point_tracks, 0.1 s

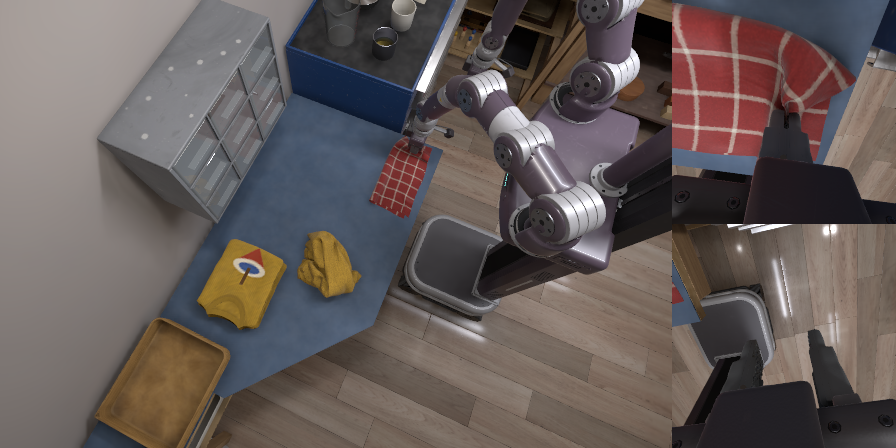R 446 -460 1255, -1 32 95, 42 -86 30, 44. L 281 -267 1328, 0 34 94, 42 -86 30, 2. Base. Camera 1957, 0 -33 -94
0: (480.8, 60.5, 1.141)
1: (464.4, 93.9, 1.245)
2: (470.3, 79.7, 1.264)
10: (421.0, 128.8, 1.215)
11: (414.9, 145.6, 1.331)
12: (412.7, 150.6, 1.324)
base: (0.000, 0.000, 0.000)

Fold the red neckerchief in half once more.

0: (480.7, 60.5, 1.141)
1: (464.3, 93.9, 1.245)
2: (470.2, 79.7, 1.264)
10: (420.5, 131.1, 1.222)
11: (414.4, 147.7, 1.339)
12: (412.3, 152.4, 1.332)
